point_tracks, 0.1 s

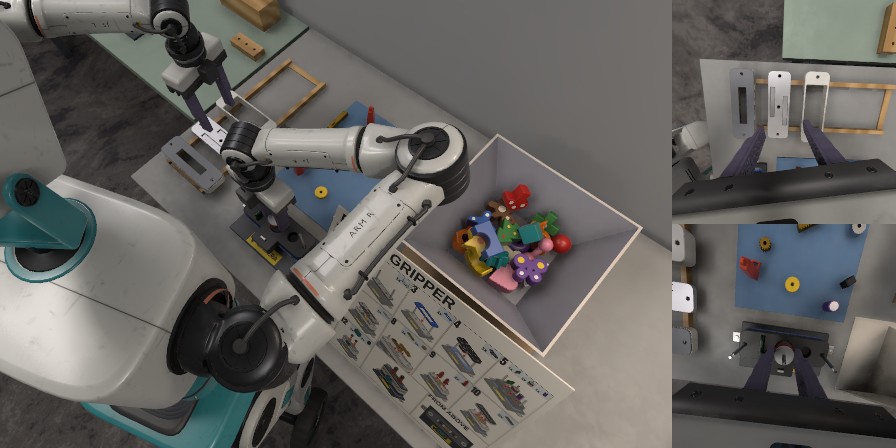R -125 -12 923, 7 42 90, 73 59 -33, 35. L -265 -249 986, 7 42 90, 53 -78 33, 70. Base. Camera 900, -7 -42 -90
0: (262.6, 188.8, 0.814)
1: (266.1, 209.4, 0.932)
2: (284.2, 224.8, 0.913)
10: (197.9, 72.5, 0.877)
11: (228.8, 97.9, 1.001)
12: (204.1, 126.2, 0.971)
base: (0.000, 0.000, 0.000)

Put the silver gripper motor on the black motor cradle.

0: (263.4, 190.6, 0.819)
1: (272.3, 215.5, 0.931)
2: (279.0, 221.1, 0.925)
10: (197.9, 72.6, 0.877)
11: (228.8, 97.9, 1.001)
12: (204.1, 126.2, 0.971)
